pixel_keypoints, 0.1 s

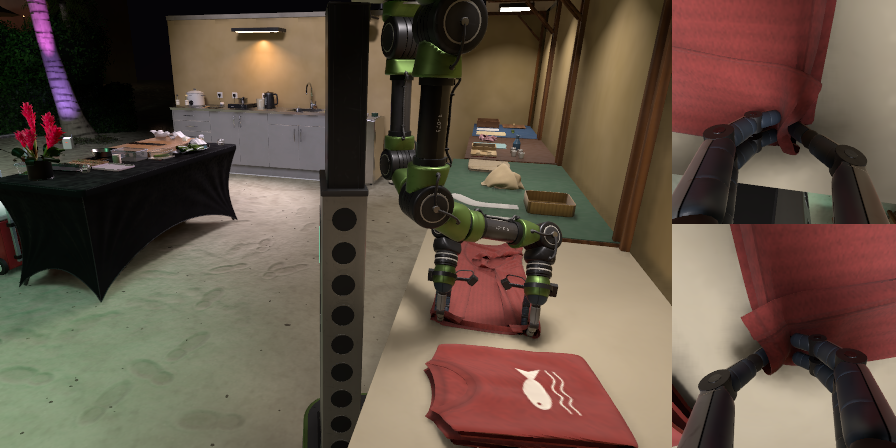R 503 267 1179, 1 92 39, 30 -37 88, 16, tips 0 -18 145, 12 16 146, -12 16 146. L 286 246 1241, 1 92 39, -30 37 -88, 8, tips 0 13 143, 12 -12 144, -12 -12 145. Base. Camera 1448, 1 -95 -32

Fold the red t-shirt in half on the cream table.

R699593504691656510691649498t500513494i500490497m500490497 L607575503603635506604629500t500492497i500505498m500505498 B500500500
